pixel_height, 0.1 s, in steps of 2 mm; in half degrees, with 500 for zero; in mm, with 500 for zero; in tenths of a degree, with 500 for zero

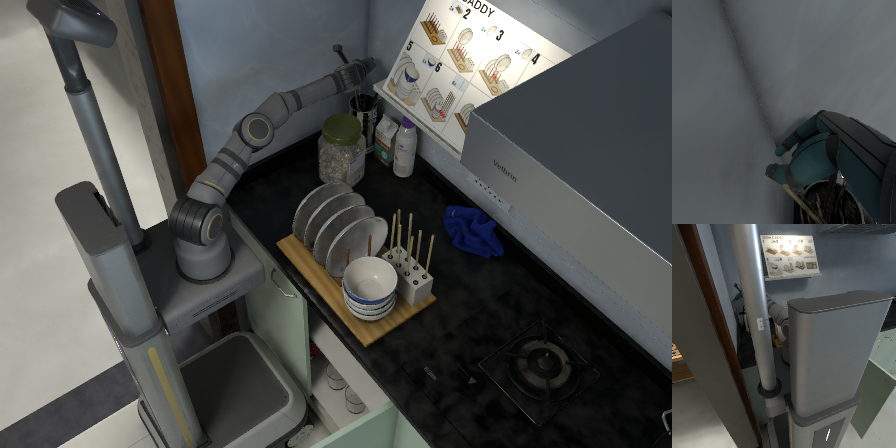R 62 1240 1645, -36 54 76, 92 7 39, 6, tips 12 26 104, 13 52 106, 6 37 63. Base. Camera 2323, 0 77 64, 100 0 0

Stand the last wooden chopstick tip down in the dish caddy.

R354065536500500500501t500500500i500500500m500500500 B500500500
